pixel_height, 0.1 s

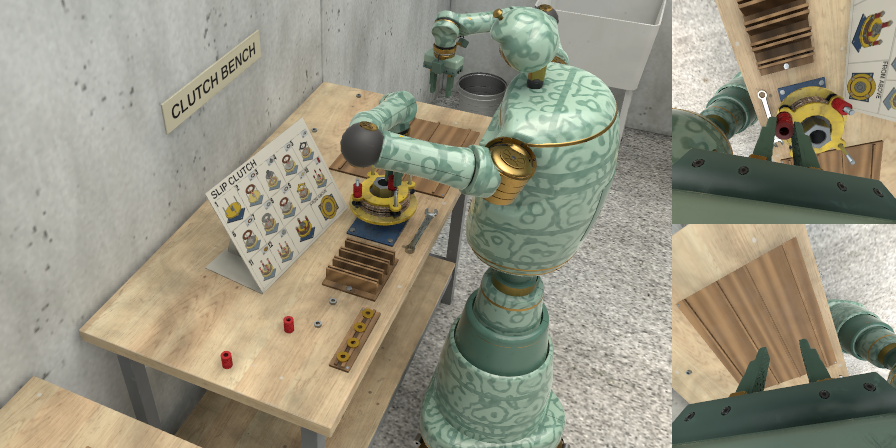R 317 1057 1946, 0 100 0, 81 0 -58, 43. L 143 1064 1491, 0 100 0, -62 0 78, 22. Base. Camera 1273, 0 63 78, 100 1 0

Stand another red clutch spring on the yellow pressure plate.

R440090216 L396175203501505499478 B500500500
